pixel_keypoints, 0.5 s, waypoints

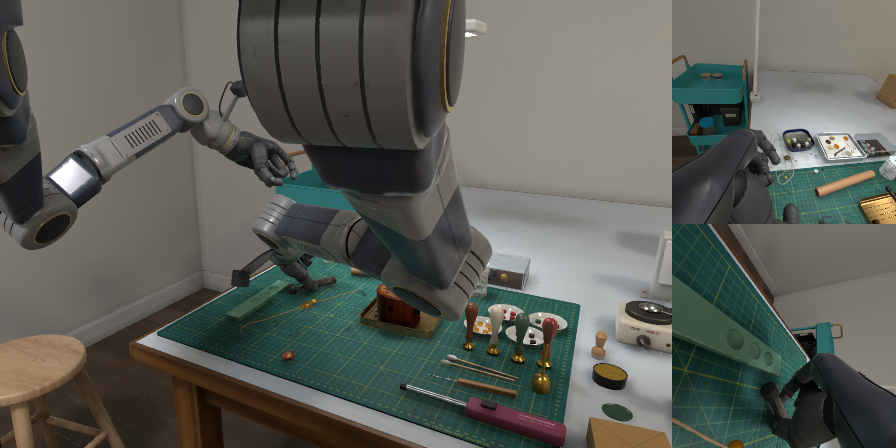R -55 115 945, 49 66 57, -54 -28 79, 5, tips 15 32 124, 16 60 126, 6 44 74, -10 40 66, -21 39 59. L -93 -81 971, 62 78 -1, -35 27 -90, 32, tips 16 -15 108, 15 -79 109, 7 -44 74, -10 -40 66, -22 -39 60. Camera 401, 0 -96 -29

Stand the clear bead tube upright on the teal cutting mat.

R439512497474578499469572494t501512497i502488496m500500495r500500495l501501495 L416368500448442503457434497t500500500i500501500m500500500r500500500l500500500
